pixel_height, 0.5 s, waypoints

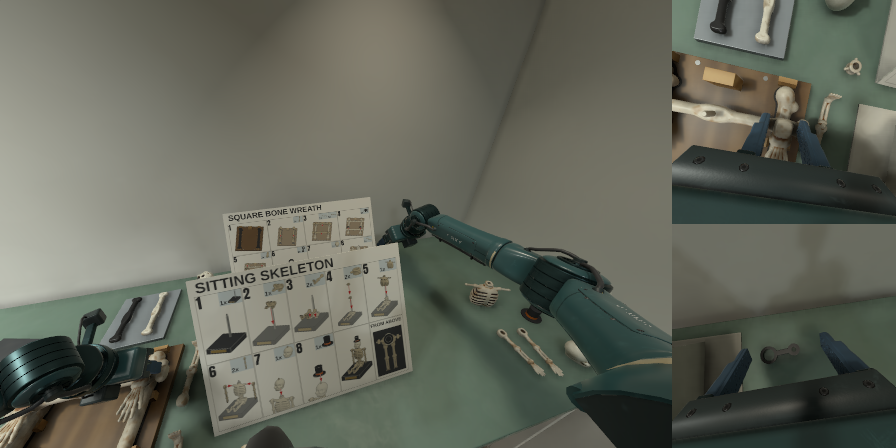R 202 488 628, -18 82 54, 94 0 33, 96. L -400 506 221, -10 92 39, 97 0 24, 39. Base. Camera 570, 0 55 84, 100 0 0

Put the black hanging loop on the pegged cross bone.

R385253027500497499500 L143339112502492501513
